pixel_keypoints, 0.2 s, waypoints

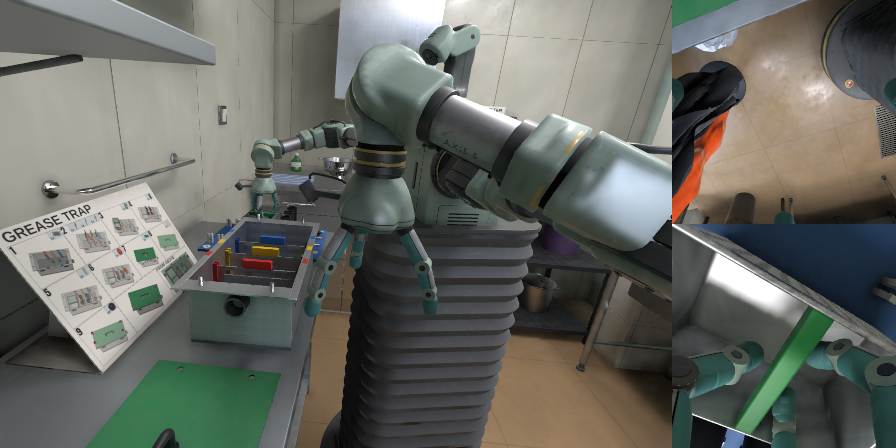R -278 -34 1295, -7 95 32, 9 -31 95, 34, tips 0 -25 147, 21 13 146, -21 13 147. L 39 82 439, -6 95 32, -12 -33 94, 142, tips 0 82 147, 71 -41 147, -71 -41 147. Base. Camera 492, 7 -95 -32

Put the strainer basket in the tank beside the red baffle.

R427442502425491502429485502t500500500i500500500m500500500 L538460500518553500544649500 B500500500
